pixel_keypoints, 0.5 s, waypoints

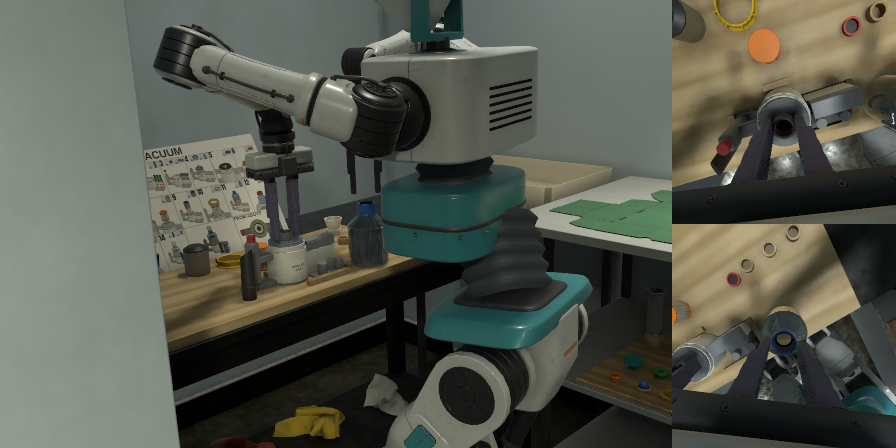R 63 -78 1563, 6 97 25, 100 -6 0, 40. L -104 15 1493, 6 97 25, 86 -18 49, 30. Base. Camera 512, -6 -97 -25

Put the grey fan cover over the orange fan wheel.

R526360500514445500542442500 L444428501466509506431520496 B500500500
